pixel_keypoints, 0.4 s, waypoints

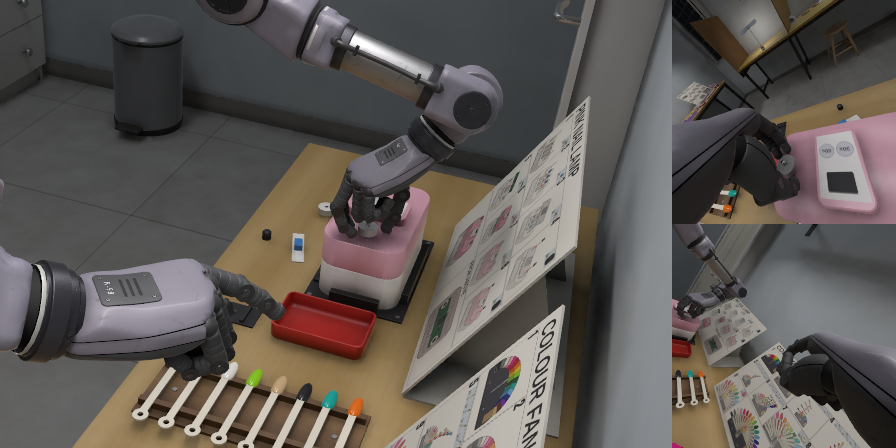R -96 107 693, 35 66 66, 83 -54 11, 0, tips 32 78 95, 26 110 122, 5 41 64, -11 37 59, -27 36 54. L 44 0 1216, -10 84 53, 98 -1 20, 34, tips 15 -22 124, 23 -71 125, 5 -71 125, -11 -40 66, -27 -37 60. Base. Camera 759, 10 -84 -53

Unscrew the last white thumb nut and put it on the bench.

R298558500t500501500i500500500m500500500r500500500l500500500 L543381500548498500515499501t500495500i500505500m500505500r500500500l500500500 B500500500
